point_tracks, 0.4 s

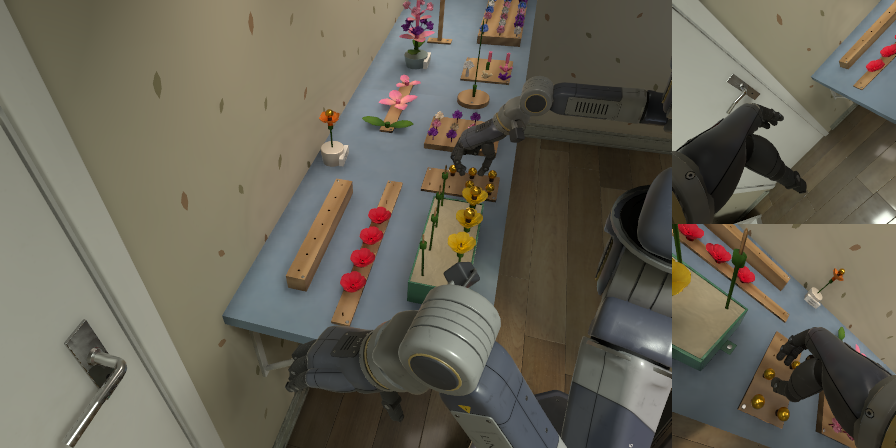R 335 -133 1271, 7 73 68, -95 -17 28, 28, tips 15 25 124, 24 68 125, 6 68 125, -10 40 66, -22 39 59. L 19 197 620, 7 73 68, 84 33 -43, 96, tips 15 12 123, 21 -106 124, 4 -106 125, -13 -107 122, -28 -104 102. Base. Camera 872, -6 -73 -69
0: (476.5, 127.3, 1.189)
1: (480.8, 170.2, 1.264)
2: (461.1, 167.6, 1.277)
3: (0.015, 0.025, 0.124)
4: (0.024, 0.068, 0.125)
5: (0.006, 0.068, 0.125)
6: (-0.010, 0.040, 0.066)
7: (-0.022, 0.039, 0.059)
10: (346.1, 328.5, 0.538)
11: (394.1, 410.9, 0.594)
12: (311.7, 365.3, 0.645)
13: (0.015, 0.012, 0.123)
14: (0.021, -0.106, 0.124)
15: (0.004, -0.106, 0.125)
16: (-0.013, -0.107, 0.122)
17: (-0.028, -0.104, 0.102)
base: (0.000, 0.000, 0.000)

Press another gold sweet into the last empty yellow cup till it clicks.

0: (476.1, 132.5, 1.200)
1: (480.0, 174.8, 1.276)
2: (460.4, 172.0, 1.289)
6: (-0.010, 0.041, 0.065)
7: (-0.021, 0.039, 0.059)
10: (345.9, 328.6, 0.537)
11: (394.0, 410.9, 0.594)
12: (311.6, 365.3, 0.645)
